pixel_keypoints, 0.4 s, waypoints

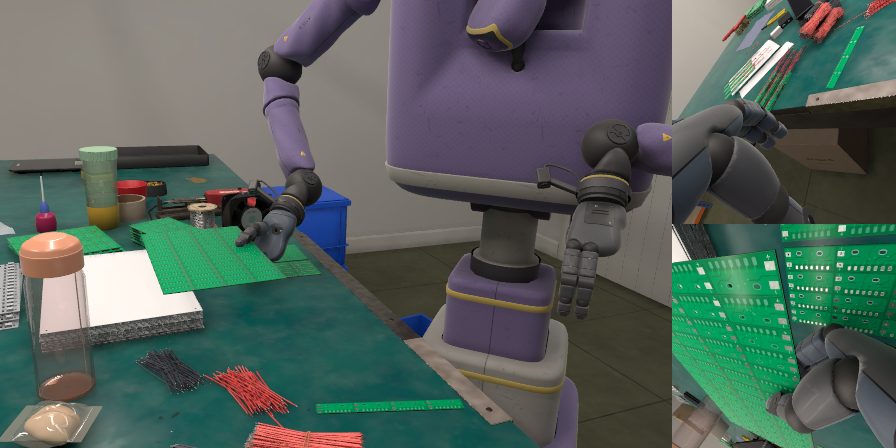R -157 38 959, -40 7 -91, -11 99 12, 0, tips 17 34 105, 26 45 106, 7 45 106. L 307 86 745, -3 96 28, 39 -25 89, 83, tips 17 11 104, 26 -92 107, 7 -92 107. Camera 1135, 3 -96 -28

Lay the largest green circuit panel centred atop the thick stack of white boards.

R409520509371526510370547512t503524487i500483489m500490495 L750463500
